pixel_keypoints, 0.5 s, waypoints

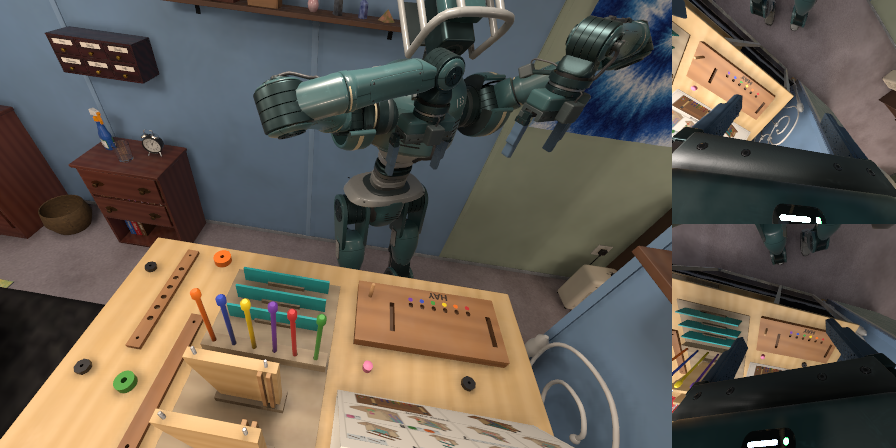R 177 -134 707, -9 72 69, 94 -17 30, 110. L 423 -166 669, -9 72 69, 94 -17 30, 110. Base. Camera 719, 9 -72 -69

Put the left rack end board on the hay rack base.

R590338500550417500599408500 L724302500712381500668390500 B505498522
